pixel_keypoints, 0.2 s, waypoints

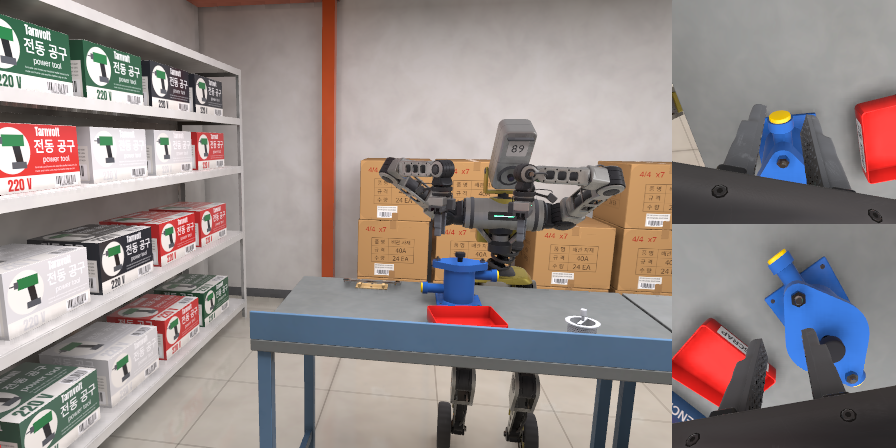R 349 25 1592, -1 98 17, 52 -14 84, 31. L 608 43 1559, -1 98 17, -48 15 -86, 31. Base. Camera 1384, 1 -99 -17

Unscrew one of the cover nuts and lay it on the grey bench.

R604459501597512504607510498 L685466501679522504686518499
